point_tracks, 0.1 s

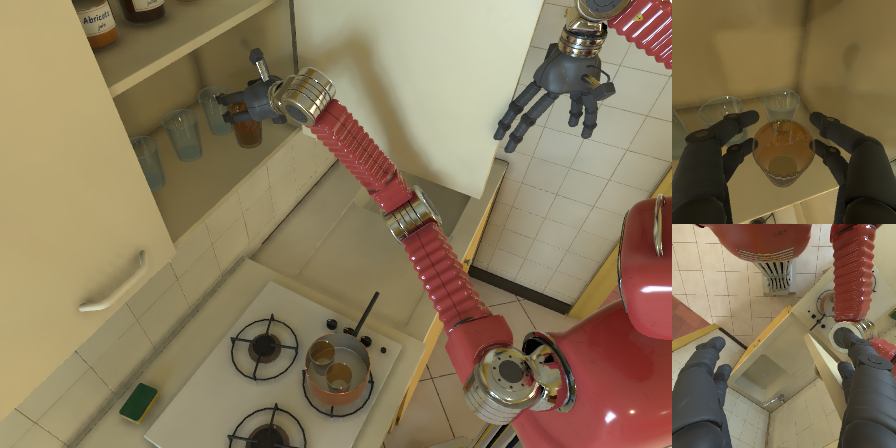R 359 -158 767, 0 68 73, -96 20 -18, 126, tips 18 -74 147, 18 74 147, -18 74 147, -18 -74 147. L -195 -259 920, -63 -20 75, 72 -51 47, 56, tips 18 36 147, 18 -36 147, -18 -39 147, -18 40 147. Camera 2232, 0 -68 -73
0: (569.4, 66.1, 0.679)
1: (579.4, 124.9, 0.780)
2: (504.9, 138.3, 0.754)
3: (0.018, -0.074, 0.147)
4: (0.018, 0.074, 0.147)
5: (-0.018, 0.074, 0.147)
6: (-0.018, -0.074, 0.147)
10: (271.0, 97.3, 0.830)
11: (255.5, 91.4, 0.938)
12: (225.5, 105.1, 0.902)
13: (0.018, 0.036, 0.147)
14: (0.018, -0.036, 0.147)
15: (-0.018, -0.039, 0.147)
16: (-0.018, 0.040, 0.147)

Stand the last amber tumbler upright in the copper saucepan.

0: (569.3, 66.1, 0.680)
1: (579.3, 124.9, 0.780)
2: (504.8, 138.3, 0.754)
10: (270.8, 103.4, 0.816)
11: (246.7, 98.3, 0.918)
12: (219.2, 114.8, 0.876)
14: (0.018, -0.035, 0.147)
15: (-0.018, -0.022, 0.144)
16: (-0.018, 0.021, 0.144)
